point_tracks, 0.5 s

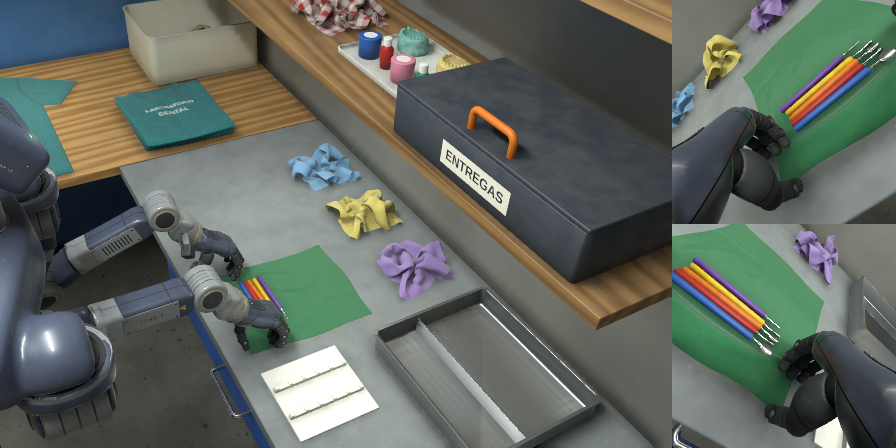R -161 242 1486, -5 80 60, 85 -29 45, 41, tips 15 19 124, 21 77 125, 4 73 125, -12 76 122, -28 76 110. L -264 122 1633, -6 79 61, -91 20 -35, 39, tips 15 -21 125, 21 -76 125, 4 -73 125, -12 -75 122, -28 -75 110. Base. Camera 1126, 4 -79 -62
0: (256.9, 296.9, 1.414)
1: (244.5, 344.5, 1.472)
2: (270.6, 334.0, 1.500)
3: (0.015, 0.019, 0.124)
4: (0.021, 0.077, 0.125)
5: (0.004, 0.073, 0.125)
6: (-0.012, 0.076, 0.122)
7: (-0.028, 0.076, 0.110)
10: (217.4, 235.5, 1.559)
11: (206.9, 279.3, 1.622)
12: (231.9, 273.5, 1.643)
13: (0.015, -0.021, 0.125)
14: (0.021, -0.076, 0.125)
15: (0.004, -0.073, 0.125)
16: (-0.012, -0.075, 0.122)
17: (-0.028, -0.075, 0.110)
base: (0.000, 0.000, 0.000)

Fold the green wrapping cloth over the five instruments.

0: (257.0, 297.0, 1.412)
1: (243.9, 345.2, 1.470)
2: (272.9, 333.0, 1.500)
3: (0.015, 0.017, 0.124)
4: (0.021, 0.080, 0.125)
5: (0.004, 0.077, 0.125)
6: (-0.012, 0.077, 0.121)
7: (-0.028, 0.079, 0.109)
10: (216.9, 234.9, 1.559)
11: (205.6, 279.1, 1.621)
12: (233.7, 272.2, 1.644)
13: (0.015, -0.017, 0.124)
14: (0.021, -0.077, 0.126)
15: (0.004, -0.078, 0.126)
16: (-0.013, -0.076, 0.122)
17: (-0.028, -0.079, 0.109)
